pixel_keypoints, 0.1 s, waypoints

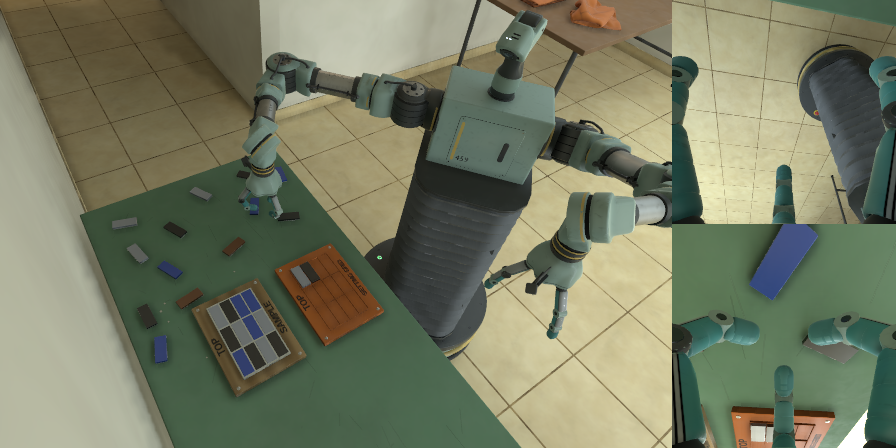R -201 -44 1312, -7 65 76, 98 -8 16, 45, tips 0 -30 132, 26 15 132, -27 15 133. L 387 141 910, -8 64 76, -95 -27 13, 142, tips 0 82 147, 71 -41 147, -71 -41 147. Base. Camera 1830, 8 -64 -76

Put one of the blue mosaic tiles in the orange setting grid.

R420421522410466520434464521t500500500i500500500m500500500 L720552500 B500500501
